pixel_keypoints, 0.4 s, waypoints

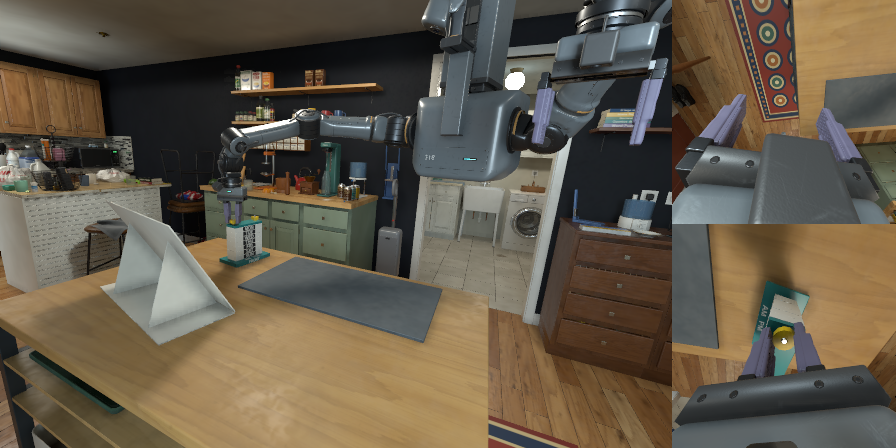R -380 -16 1131, -4 97 23, -100 -6 6, 28. L 337 -120 415, -5 97 23, -73 -19 66, 94. Base. Camera 432, 5 -97 -23

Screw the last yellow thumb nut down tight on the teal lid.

R396444502398494490396490513 L767221500 B500500500
